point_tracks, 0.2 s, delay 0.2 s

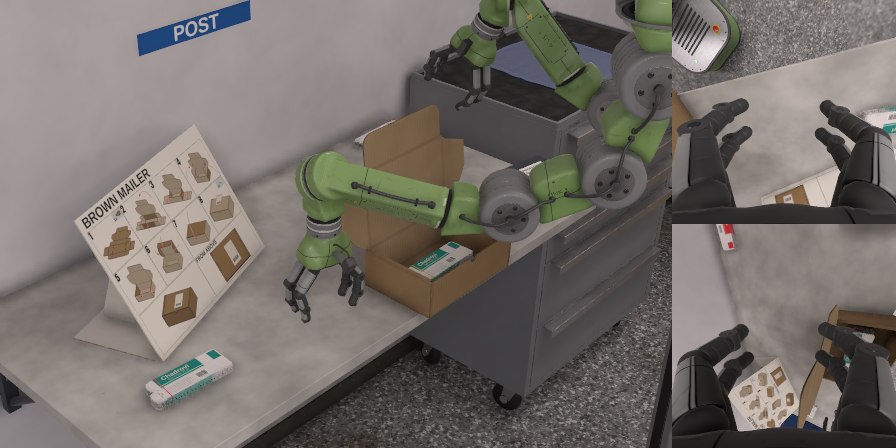R 236 -282 2124, -38 66 64, 65 69 -32, 77, tips 19 -47 147, 18 46 147, -18 47 146, -18 -46 146. L -21 139 1818, 0 86 51, -86 26 -44, 79, tips 19 48 146, 18 -48 146, -18 -47 146, -18 47 147. Base. Camera 1161, 0 -86 -51
0: (475.9, 42.0, 2.047)
1: (432.7, 71.9, 2.140)
2: (465.0, 102.2, 2.108)
3: (0.019, -0.047, 0.147)
4: (0.018, 0.046, 0.147)
5: (-0.018, 0.047, 0.146)
6: (-0.018, -0.046, 0.146)
10: (323.2, 243.9, 1.757)
11: (299.1, 309.6, 1.797)
12: (347.2, 293.1, 1.840)
13: (0.019, 0.048, 0.146)
14: (0.018, -0.048, 0.146)
15: (-0.018, -0.047, 0.146)
16: (-0.018, 0.047, 0.147)
base: (0.000, 0.000, 0.000)

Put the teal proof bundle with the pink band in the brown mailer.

0: (447.7, 38.0, 2.107)
1: (406.9, 55.9, 2.219)
2: (447.2, 97.8, 2.182)
3: (0.019, -0.064, 0.147)
4: (0.018, 0.064, 0.147)
5: (-0.018, 0.064, 0.147)
6: (-0.018, -0.064, 0.146)
10: (317.1, 260.1, 1.722)
11: (302.4, 332.9, 1.747)
12: (332.5, 303.8, 1.820)
14: (0.018, -0.047, 0.146)
15: (-0.018, -0.048, 0.146)
